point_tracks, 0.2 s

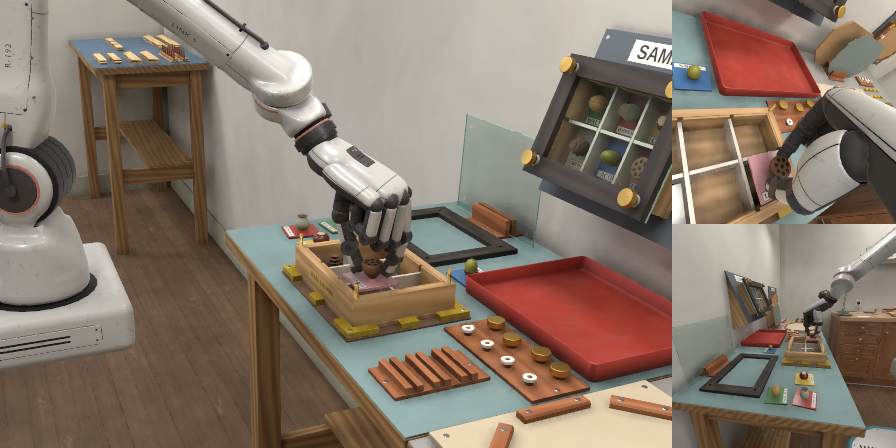R 54 57 1245, 0 95 31, 93 12 -35, 12, tips 22 43 176, 22 89 178, 9 64 89, -15 61 80, -31 59 73. Base. Camera 555, 1 -94 -33
0: (372.8, 183.9, 1.208)
1: (361.5, 260.1, 1.251)
2: (381.5, 263.0, 1.239)
3: (0.022, 0.043, 0.176)
4: (0.022, 0.089, 0.178)
5: (0.009, 0.064, 0.089)
6: (-0.015, 0.061, 0.080)
7: (-0.031, 0.059, 0.073)
base: (0.000, 0.000, 0.000)

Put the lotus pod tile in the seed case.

0: (373.5, 187.8, 1.212)
1: (366.0, 264.5, 1.252)
2: (378.6, 266.2, 1.244)
3: (0.022, 0.052, 0.174)
4: (0.023, 0.080, 0.176)
7: (-0.030, 0.059, 0.073)
